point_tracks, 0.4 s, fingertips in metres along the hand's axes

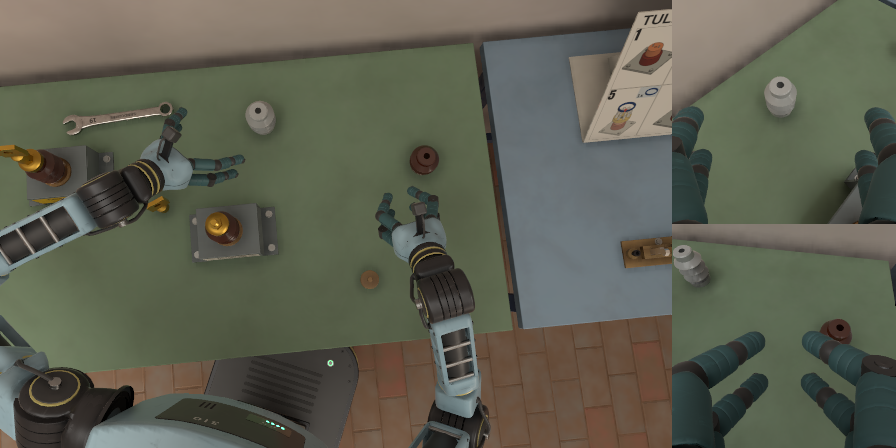R 115 -34 950, -19 -62 76, 97 -25 3, 26, tips 19 -21 131, 19 21 131, -19 21 131, -19 -21 131. L -229 -141 965, 47 -48 74, 77 63 -9, 112, tips 19 66 131, 19 -66 131, -19 -66 131, -19 66 131. Base. Camera 1127, 0 -13 -99
0: (422.5, 248.7, 0.859)
1: (388.3, 206.6, 0.949)
2: (413.7, 199.9, 0.951)
3 thumb: (0.019, -0.021, 0.131)
4 index: (0.019, 0.021, 0.131)
5 middle: (-0.019, 0.021, 0.131)
6 ring: (-0.019, -0.021, 0.131)
10: (156.4, 170.7, 0.876)
11: (233.2, 166.5, 0.960)
12: (177.4, 120.2, 0.971)
13 thumb: (0.019, 0.066, 0.131)
14 index: (0.019, -0.066, 0.131)
15 middle: (-0.019, -0.066, 0.131)
16 ring: (-0.019, 0.066, 0.131)
base: (0.000, 0.000, 0.000)

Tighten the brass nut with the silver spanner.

6 ring: (-0.019, -0.020, 0.131)
10: (132.7, 154.8, 0.893)
11: (201.2, 153.1, 0.987)
12: (160.5, 114.8, 0.991)
13 thumb: (0.019, 0.047, 0.132)
14 index: (0.019, -0.048, 0.131)
15 middle: (-0.019, -0.048, 0.131)
16 ring: (-0.019, 0.050, 0.132)
